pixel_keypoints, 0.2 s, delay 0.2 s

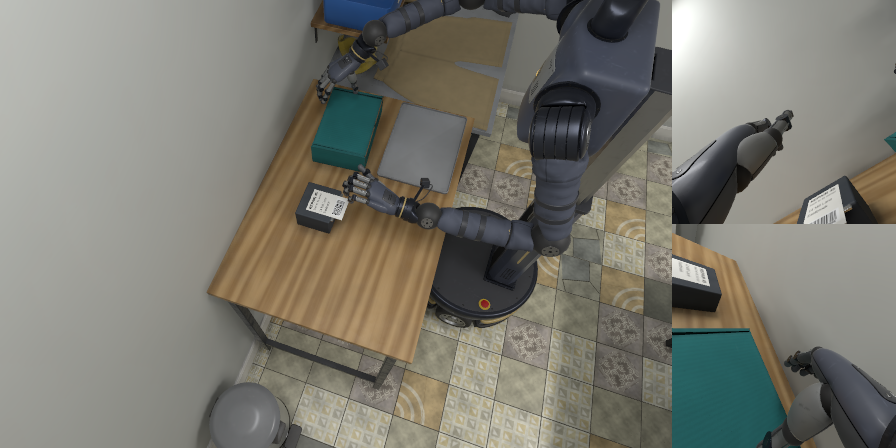R 11 -420 1416, -7 49 87, -91 32 -25, 96, tips 15 -12 123, 21 105 124, 4 106 125, -12 107 122, -28 105 102. L 46 -88 1230, -80 1 60, 51 54 67, 0, tips 64 -96 80, 23 -81 105, 5 -84 111, -13 -79 106, -32 -68 91. Base. Camera 1217, -1 -46 -89

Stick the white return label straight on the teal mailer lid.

R505262500t500500500m500500500r500500500l500500500 L552448500523466520506437479t470595546i500478520m501484513r503537470l507526482 B500500500
